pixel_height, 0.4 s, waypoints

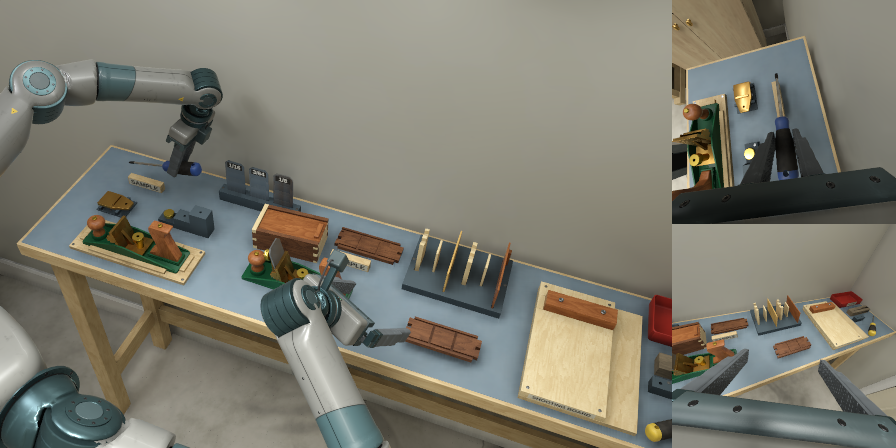R 109 963 717, 55 67 50, 67 0 -74, 128. L -345 1105 1247, -35 93 5, 38 9 92, 32. Base. Camera 1200, 3 72 69, 100 -4 0

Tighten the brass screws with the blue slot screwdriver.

R374309236 L182177025517496516468 B500500500
